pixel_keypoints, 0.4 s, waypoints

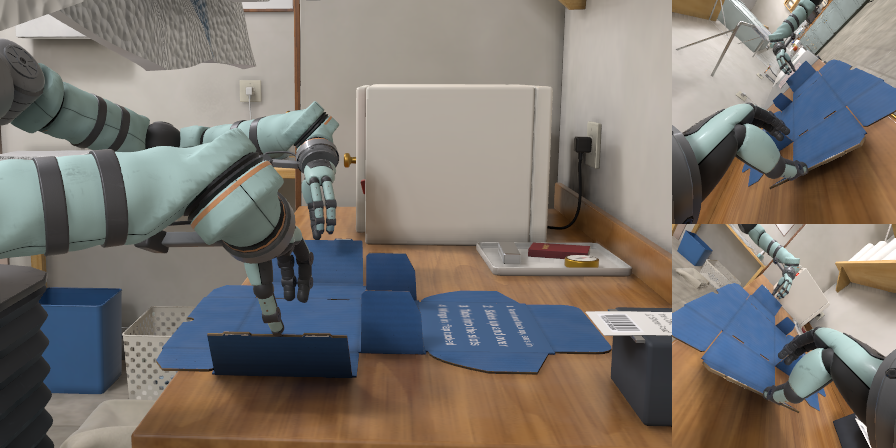R -50 79 825, 11 88 47, 30 -48 83, 43, tips 9 10 104, 18 66 105, 3 66 105. L -23 7 1241, 7 98 -16, -19 17 97, 44, tips 13 -9 105, 18 -66 105, 4 -66 105. Base. Camera 298, 0 -99 -17

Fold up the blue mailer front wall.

R429470490439657499457614485t508514498i500499500m500500500 L479394509482516502487508515t502484498i500501500m500500500 B500500500
